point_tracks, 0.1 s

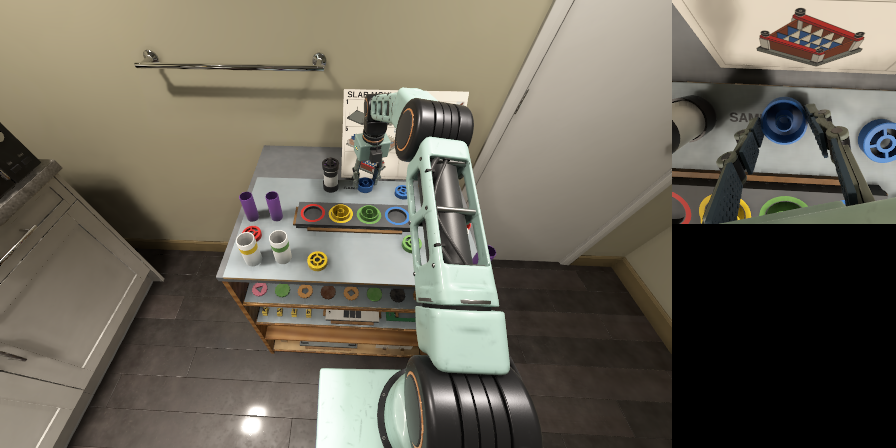R 104 -153 952, -3 56 83, 97 -20 16, 55. Base. Camera 686, 0 -64 -77
0: (369.3, 153.0, 0.853)
1: (354.5, 181.3, 0.946)
2: (374.9, 177.7, 0.959)
base: (0.000, 0.000, 0.000)

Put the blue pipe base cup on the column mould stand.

0: (370.7, 151.1, 0.843)
1: (355.9, 179.8, 0.936)
2: (375.9, 176.3, 0.948)
